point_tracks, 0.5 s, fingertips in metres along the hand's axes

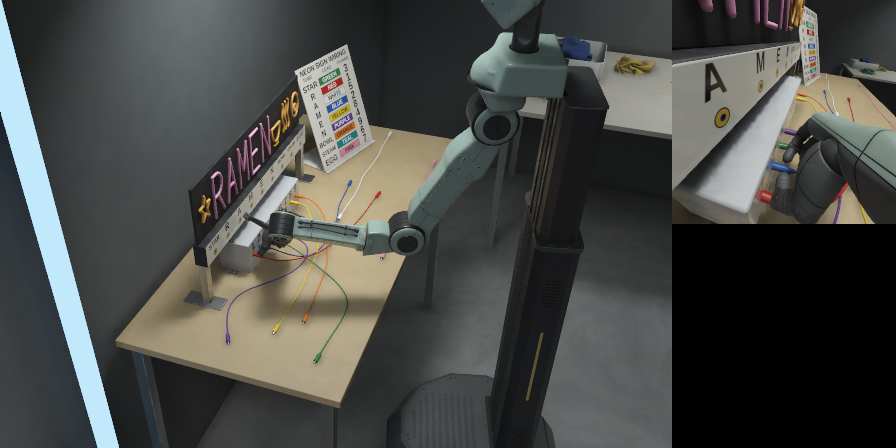R -216 73 2293, -43 63 65, 38 -53 76, 9, tips 21 36 128, 24 74 131, 8 54 77, -14 51 68. Base. Camera 2305, 0 -81 -59
0: (279.3, 222.3, 2.215)
1: (262.1, 249.5, 2.282)
2: (266.4, 244.3, 2.304)
3 thumb: (0.021, 0.036, 0.128)
4 index: (0.024, 0.074, 0.131)
5 middle: (0.008, 0.054, 0.077)
6 ring: (-0.014, 0.051, 0.068)
base: (0.000, 0.000, 0.000)

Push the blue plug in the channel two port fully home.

0: (279.6, 219.5, 2.203)
1: (262.4, 246.7, 2.271)
2: (266.9, 241.2, 2.294)
3 thumb: (0.022, 0.037, 0.128)
4 index: (0.023, 0.079, 0.131)
5 middle: (0.008, 0.052, 0.089)
6 ring: (-0.014, 0.048, 0.079)
